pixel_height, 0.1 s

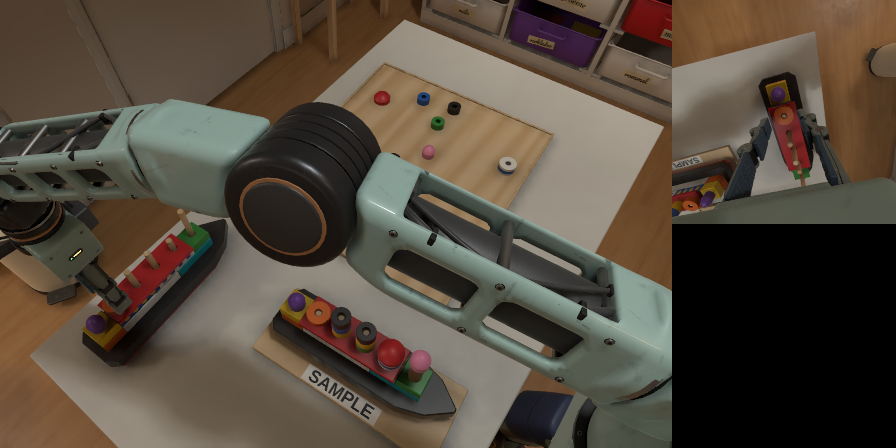R -353 636 311, 1 100 0, -82 0 57, 48. Base. Camera 767, -2 83 55, 100 2 0

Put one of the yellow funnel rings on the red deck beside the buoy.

R105275155
